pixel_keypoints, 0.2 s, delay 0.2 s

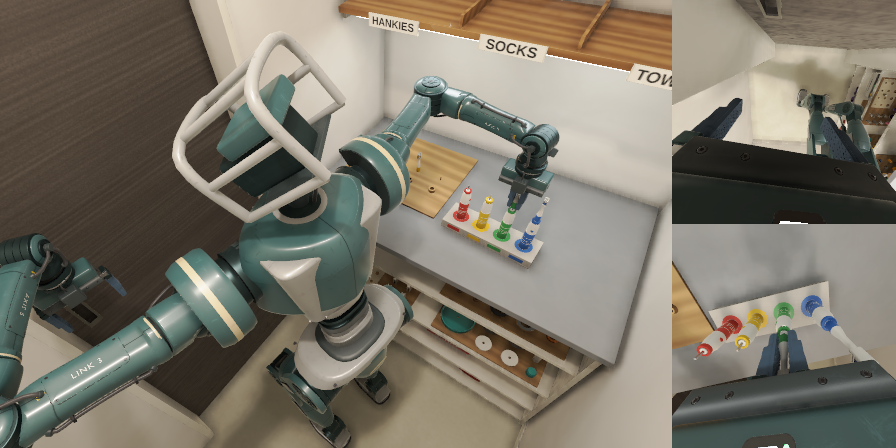R 486 -56 1002, 10 64 76, 76 45 -47, 12. L -531 185 813, 9 64 76, 72 -57 40, 110. Base. Camera 943, -9 -64 -76

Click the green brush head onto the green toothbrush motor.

R688423511672470507678474513 L224581500 B500500500
